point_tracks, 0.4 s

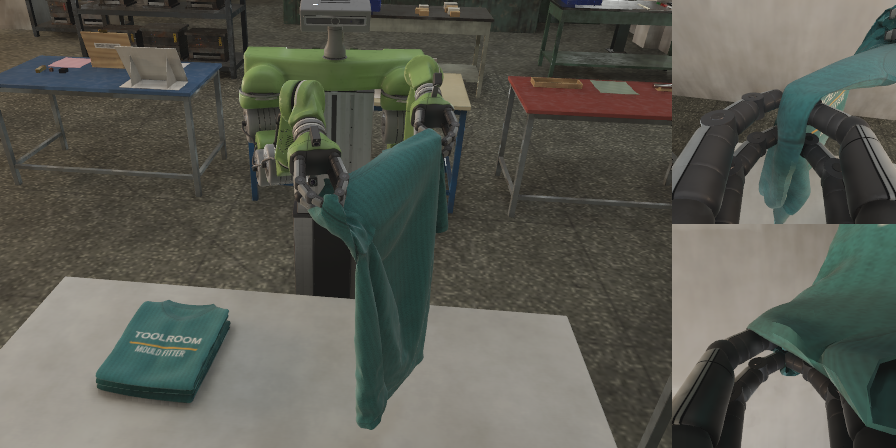R -18 -27 911, 18 81 -56, 98 -9 18, 0, tips 18 0 146, 18 9 148, -18 6 146, -18 -5 146. L 211 -160 1143, 2 76 -65, -100 0 -3, 0, tips 18 7 148, 18 -7 148, -18 -6 148, -18 5 147. Base. Camera 1160, 1 -86 -51
0: (312.5, 152.2, 0.978)
1: (318.0, 206.8, 0.909)
2: (330.0, 205.7, 0.912)
3: (0.018, 0.000, 0.146)
4: (0.018, 0.009, 0.148)
5: (-0.018, 0.006, 0.146)
6: (-0.018, -0.005, 0.146)
10: (430.1, 109.1, 1.221)
11: (432.7, 145.5, 1.143)
12: (442.4, 145.5, 1.143)
13: (0.018, 0.007, 0.148)
14: (0.018, -0.007, 0.148)
15: (-0.018, -0.006, 0.148)
16: (-0.018, 0.005, 0.147)
base: (0.000, 0.000, 0.000)

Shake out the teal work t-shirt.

0: (296.8, 137.8, 0.991)
1: (300.8, 190.4, 0.922)
2: (312.7, 189.5, 0.926)
3: (0.018, 0.033, 0.119)
4: (0.018, -0.042, 0.105)
5: (-0.018, -0.040, 0.107)
6: (-0.018, 0.040, 0.107)
10: (415.6, 97.8, 1.233)
11: (417.4, 132.8, 1.154)
12: (427.0, 132.8, 1.155)
13: (0.018, -0.031, 0.120)
14: (0.018, 0.043, 0.104)
15: (-0.018, 0.043, 0.104)
16: (-0.018, -0.042, 0.106)
